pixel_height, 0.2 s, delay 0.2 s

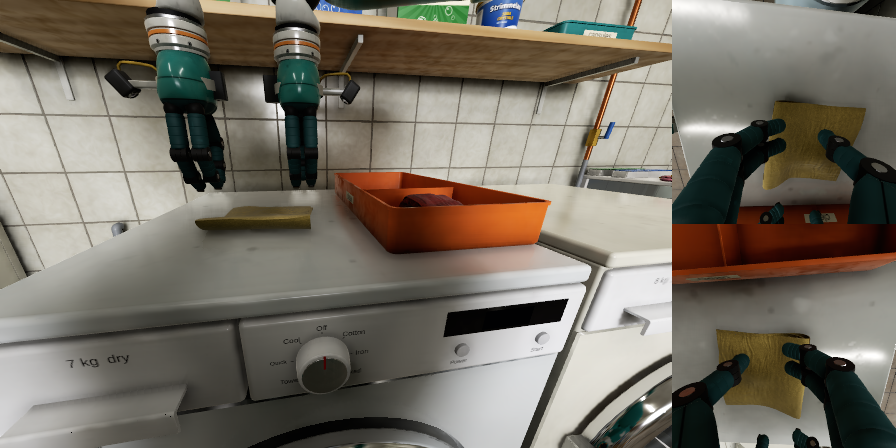R -51 37 356, 0 100 6, 16 6 -99, 37, tips 0 -47 146, 12 6 146, -12 8 147. L -182 38 326, 0 100 7, -17 -7 98, 35, tips 0 47 146, 12 -6 146, -12 -5 144. Base. Head -10 18. Camera 120, 0 31 95, 100 0 0

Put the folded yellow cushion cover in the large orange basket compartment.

R304175085498500500499t500500500i500500500m500500500 L206178083498500500500t500500500i500500500m500500500 B500500500
